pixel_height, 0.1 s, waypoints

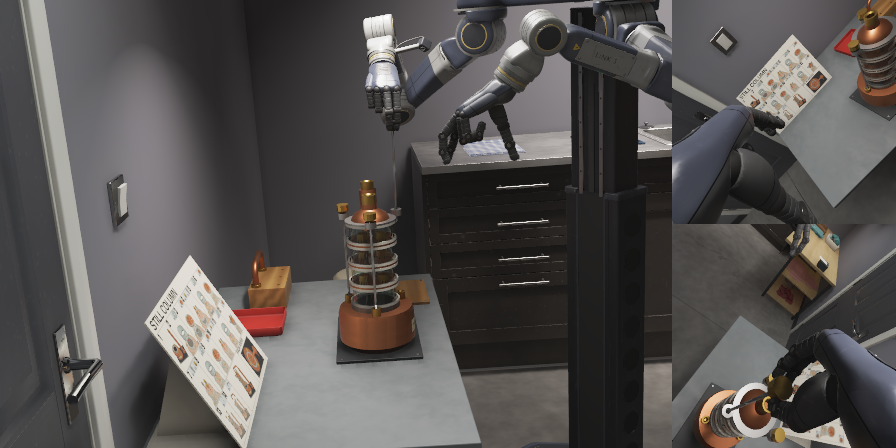R 108 245 1859, -2 100 -3, -2 -3 -100, 20, tips 14 29 124, 23 63 126, 6 64 125, -10 43 55, -22 42 51. L 238 262 1466, 0 100 0, 96 0 -28, 96, tips 15 12 123, 24 -106 124, 6 -106 125, -10 -41 66, -21 -39 60. Base. Camera 753, -2 24 97, 100 8 0

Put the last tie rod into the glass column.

R394142463501501501484t503524492i498484494m500490496r499499500l501499501 L479154491500499500500t500500499i500500500m500500500r500500499l500500500 B500500500
